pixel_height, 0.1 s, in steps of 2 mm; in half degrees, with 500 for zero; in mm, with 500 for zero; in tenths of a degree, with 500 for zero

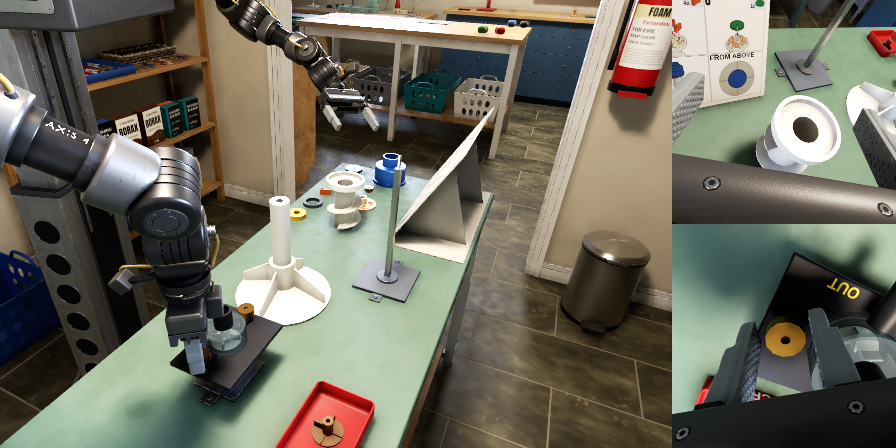R -193 512 482, 0 100 0, -22 0 98, 36. L 62 371 1140, 42 41 -81, -84 -17 -52, 110. Base. Camera 1356, 1 51 86, 100 -2 0

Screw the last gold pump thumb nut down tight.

R197353422500444500505 L355124492 B500500500
